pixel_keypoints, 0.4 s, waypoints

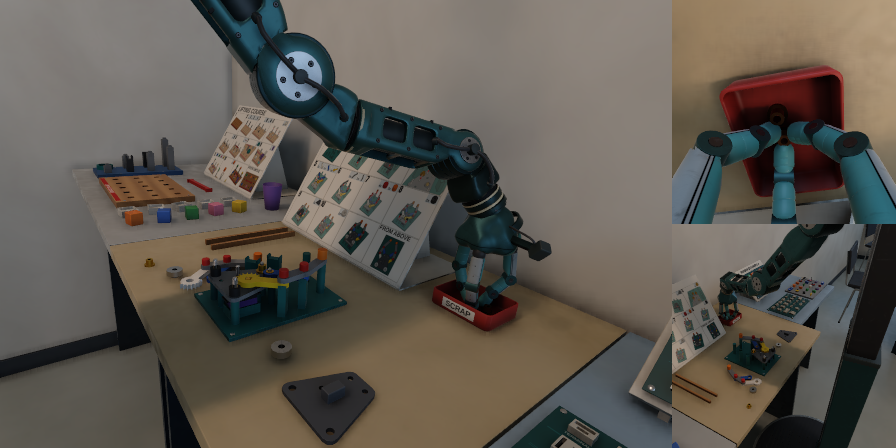R 231 123 646, -6 95 31, -100 -8 4, 8, tips 0 -12 152, 11 6 152, -11 6 152. Base. Camera 318, 7 -95 -31

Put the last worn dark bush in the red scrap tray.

R651507500648610500627608500t500495500i503502500m497502500 B500500500
